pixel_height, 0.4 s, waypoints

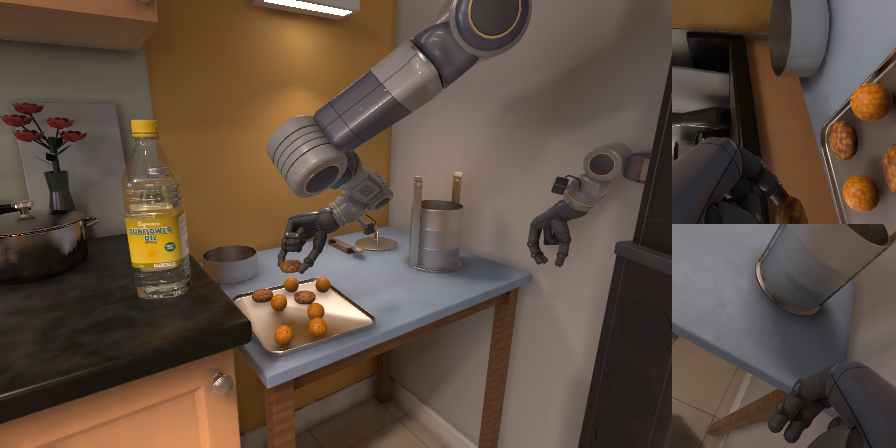R 478 296 798, 8 99 -15, -41 17 89, 25, tips 15 26 124, 23 67 125, 6 67 125, -10 40 66, -21 39 59. L -95 292 761, -42 68 -60, 84 4 -54, 26, tips 15 -18 124, 15 -73 125, 6 -44 66, -10 -41 59, -22 -40 54. Base. Camera 403, 0 26 97, 100 0 0

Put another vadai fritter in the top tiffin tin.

R549258107500500500499t500500500i500501501m500500500r500500499l500500500 L315220179498551498485t501495499i500506499m500500500r500500500l500500500 B500500500
